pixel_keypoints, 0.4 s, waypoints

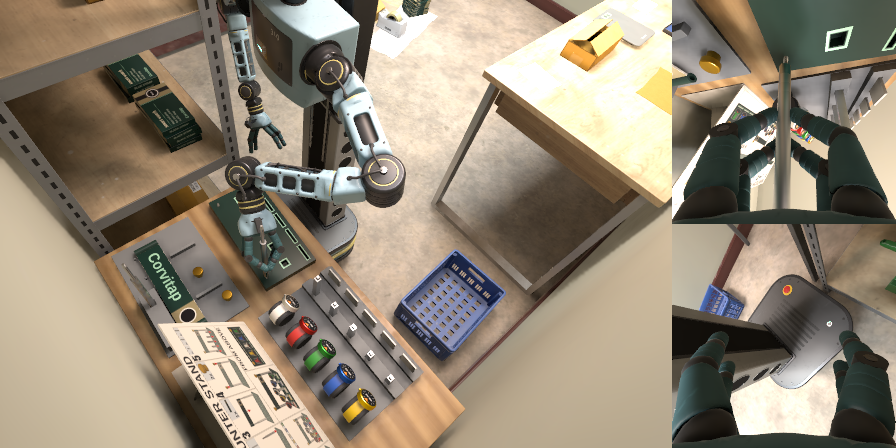R -271 -306 1679, 23 88 42, -92 5 40, 112, tips 19 -66 131, 19 66 131, -19 66 131, -19 -66 131. L -164 95 1000, 17 94 28, 93 -25 28, 8, tips 19 12 130, 19 -12 130, -19 -5 128, -19 5 128. Base. Camera 1880, 9 -52 -85

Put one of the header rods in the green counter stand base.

R422339500445380500417386500t500500500i500500500m500500500r500500500 L417490506434559505425563507t499481491i500531481m500523486r500478486 B500500500
